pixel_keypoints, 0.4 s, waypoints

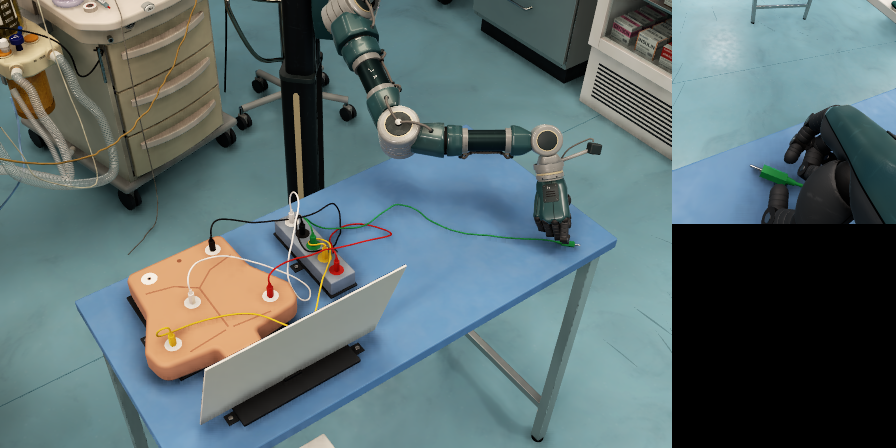R 521 23 1866, 37 68 63, -23 72 -65, 11, tips 18 28 107, 17 66 108, 6 44 74, -10 40 66, -21 39 60. Base. Camera 1340, -1 -72 -69

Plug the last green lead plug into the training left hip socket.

R714480511725525512724543509t500500500i500500500m500500500r500500500l500500499 B500500500
